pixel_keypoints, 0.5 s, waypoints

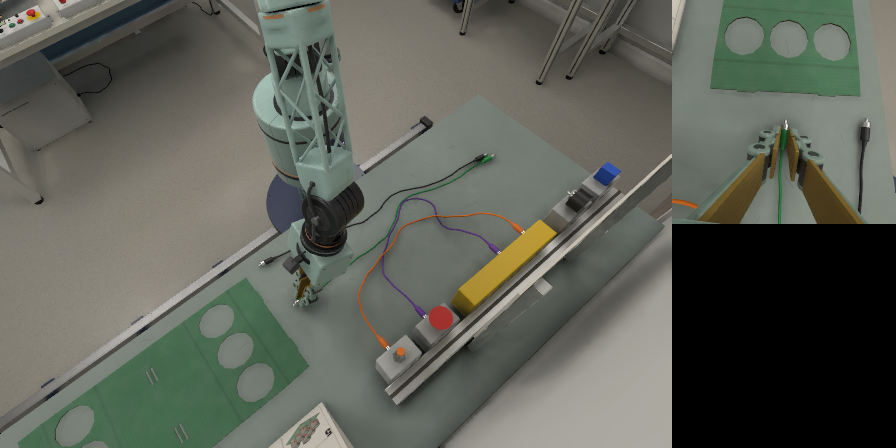R -77 173 967, -21 61 77, -54 -73 43, 12. Base. Camera 953, -8 -47 -88

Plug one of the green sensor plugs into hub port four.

R478551459472599464467589459 B500500500
